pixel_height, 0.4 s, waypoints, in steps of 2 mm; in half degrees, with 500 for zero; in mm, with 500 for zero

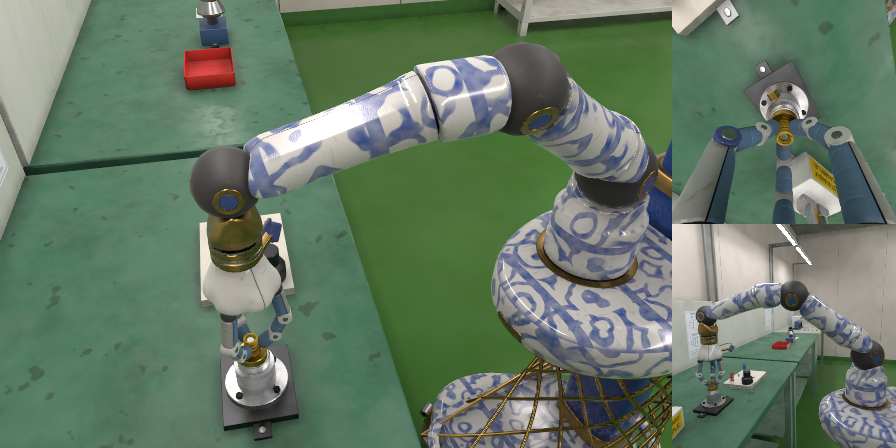R -116 606 501, 0 100 0, 65 0 -76, 14, tips 0 -14 145, 13 8 146, -14 8 145. Camera 1559, -1 63 77, 100 1 0

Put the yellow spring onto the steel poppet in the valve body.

R250339476500498500503t500499500i501501500m499501500
